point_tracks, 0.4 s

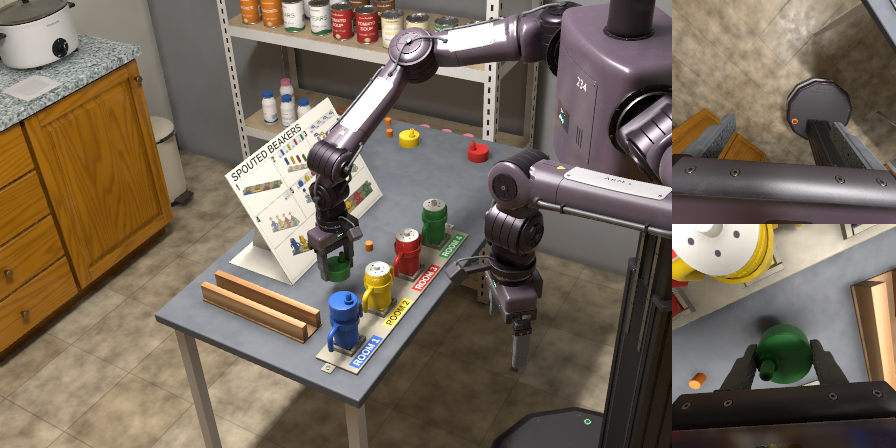R 2 99 1784, 8 81 58, -77 41 -48, 58. L 270 172 1253, 8 81 58, -12 -57 81, 110. Base. Camera 1183, -8 -81 -58
0: (331.8, 223.9, 1.715)
1: (349.4, 259.7, 1.803)
2: (322.3, 275.2, 1.765)
10: (510.1, 273.3, 1.184)
11: (494.8, 305.4, 1.306)
12: (519.5, 361.6, 1.200)
base: (0.000, 0.000, 0.000)

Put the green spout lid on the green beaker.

0: (362.7, 185.8, 1.719)
1: (380.2, 226.3, 1.797)
2: (351.4, 234.9, 1.779)
10: (510.6, 272.1, 1.184)
11: (495.1, 304.5, 1.307)
12: (520.0, 360.5, 1.201)
